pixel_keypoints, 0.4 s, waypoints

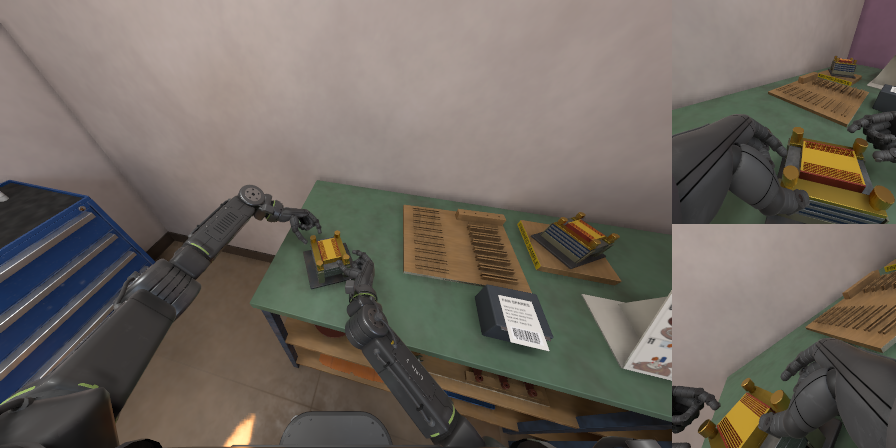R 33 94 622, -59 -36 72, 79 -44 43, 27, tips 13 12 105, 13 67 106, 6 36 62, -9 34 55, -18 33 50. L -73 35 676, 51 85 17, -70 52 -49, 28, tips 13 -12 105, 13 -67 105, 5 -36 63, -8 -34 55, -18 -33 50. Base. Head 0 46. Camera 1462, 0 -69 -72

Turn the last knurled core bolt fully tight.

R559571406514544415531528423t500496499i500503500m500500500r500500500l500500500 L437450400453516397469499408t500504500i500497500m500500499r500500500l501500501 B500500500 E501500
